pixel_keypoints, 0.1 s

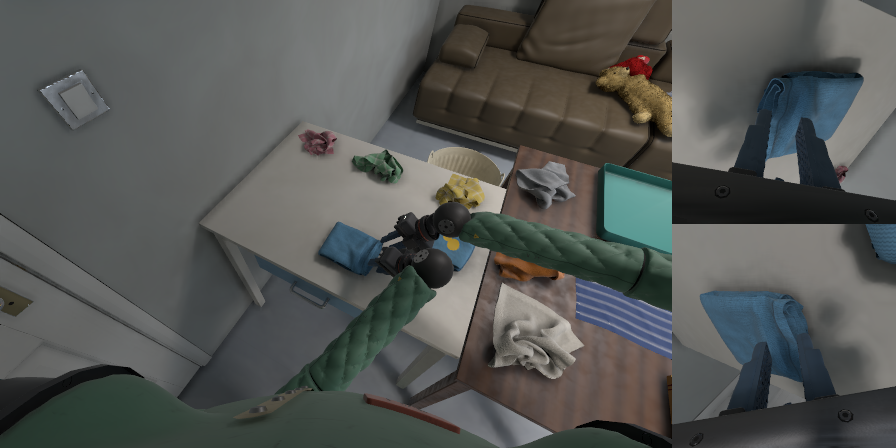R 156 58 874, -62 33 71, 66 71 24, 25. L 114 118 829, -46 10 88, -72 -63 -30, 24. Base. Head 6 53. Camera 1562, 0 -59 -80

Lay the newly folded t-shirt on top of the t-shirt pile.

R582502489544515491557533491 L566557487533549491545566491
